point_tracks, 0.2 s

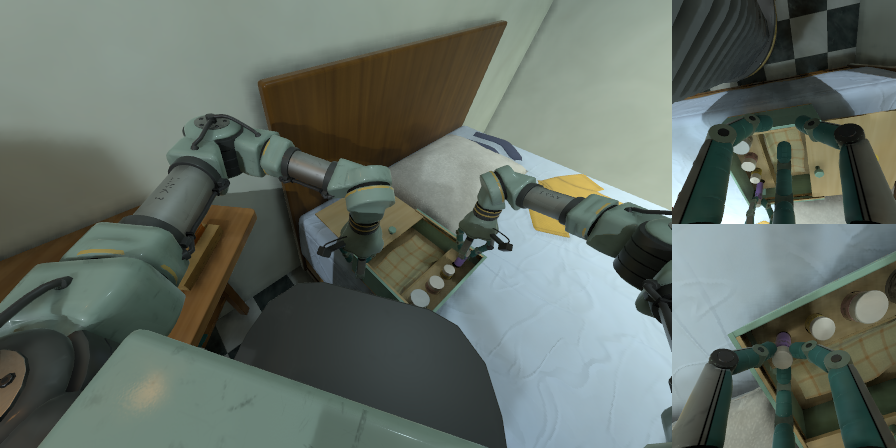R 397 86 687, 5 75 66, -96 -16 24, 18, tips 0 -18 146, 14 8 146, -15 8 146. L 55 95 556, 0 64 77, -85 -40 33, 30, tips 0 23 147, 20 -12 147, -20 -11 147. Base. Camera 1208, 0 -64 -77
0: (479.4, 221.7, 0.608)
1: (471.3, 252.2, 0.683)
2: (457.8, 249.9, 0.692)
3: (0.000, -0.018, 0.146)
4: (0.014, 0.008, 0.146)
5: (-0.015, 0.008, 0.146)
10: (361.4, 232.0, 0.464)
11: (348.3, 256.8, 0.565)
12: (366.3, 266.0, 0.548)
13: (0.000, 0.023, 0.147)
14: (0.020, -0.012, 0.147)
15: (-0.020, -0.011, 0.147)
base: (0.000, 0.000, 0.000)

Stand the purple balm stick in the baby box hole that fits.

0: (479.7, 223.0, 0.609)
1: (468.2, 252.4, 0.688)
2: (460.1, 251.0, 0.693)
3: (0.000, -0.010, 0.143)
4: (0.003, 0.000, 0.141)
5: (-0.005, 0.003, 0.141)
10: (361.5, 232.0, 0.464)
11: (348.3, 256.7, 0.565)
12: (366.4, 266.0, 0.548)
13: (0.000, 0.024, 0.147)
